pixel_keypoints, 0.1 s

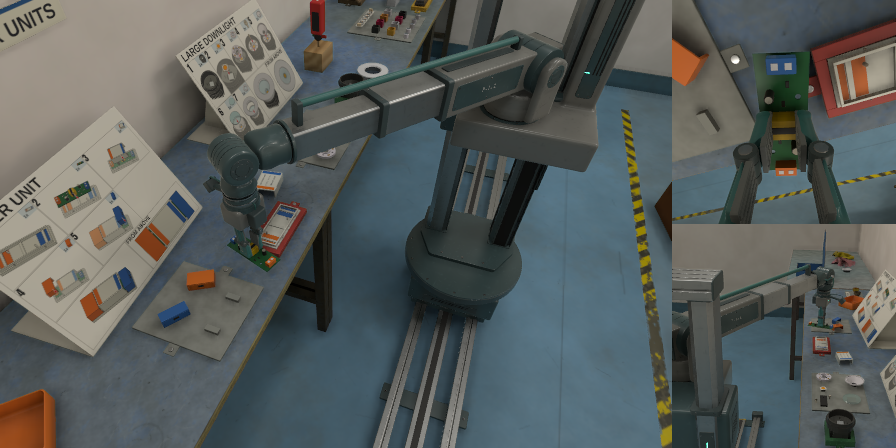R -179 45 937, 0 69 72, 61 -57 55, 18. Base. Camera 780, 0 -69 -72

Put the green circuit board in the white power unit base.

R415453526415518530429511518 B500500500
